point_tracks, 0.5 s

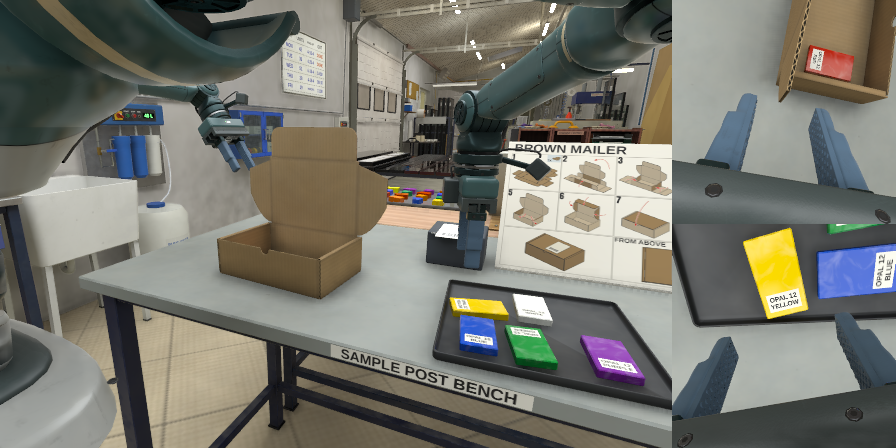R 208 42 596, -1 97 25, -19 25 -95, 76. L -225 -141 909, 49 87 -9, -50 20 -84, 42. Base. Camera 1157, 0 -97 -25
0: (474.4, 173.5, 0.566)
1: (462.7, 240.6, 0.642)
2: (471.5, 259.8, 0.550)
10: (218.7, 122.5, 0.920)
11: (232.4, 165.2, 0.883)
12: (250.6, 163.6, 0.935)
base: (0.000, 0.000, 0.000)

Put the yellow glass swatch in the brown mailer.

0: (484.6, 210.5, 0.579)
1: (471.6, 273.9, 0.646)
2: (480.7, 293.2, 0.572)
10: (218.7, 122.4, 0.920)
11: (232.4, 165.2, 0.883)
12: (250.6, 163.5, 0.935)
